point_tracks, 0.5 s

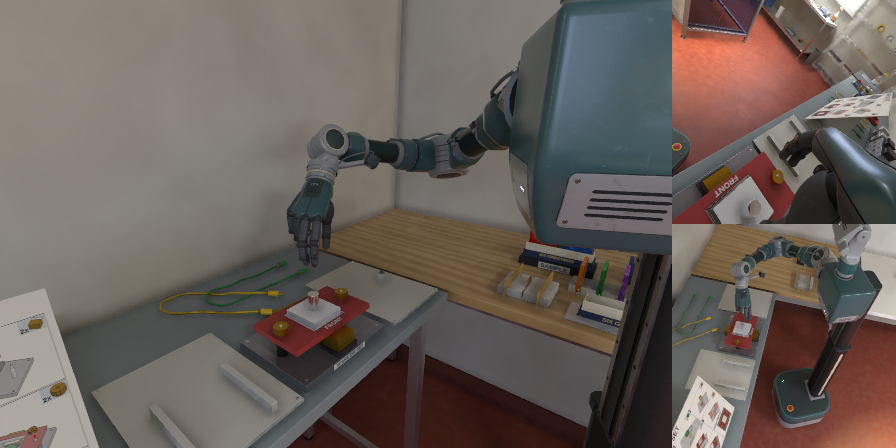R -35 53 723, 1 95 31, -32 30 -90, 70, tips 15 4 125, 24 90 126, 6 89 126, -10 40 66, -21 39 60. Base. Camera 477, -1 -95 -31
0: (316.0, 190.7, 0.686)
1: (325.4, 241.9, 0.764)
2: (309.0, 258.4, 0.683)
3: (0.015, 0.004, 0.125)
4: (0.024, 0.090, 0.126)
5: (0.006, 0.089, 0.126)
6: (-0.010, 0.040, 0.066)
7: (-0.021, 0.039, 0.060)
base: (0.000, 0.000, 0.000)

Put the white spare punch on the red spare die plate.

done
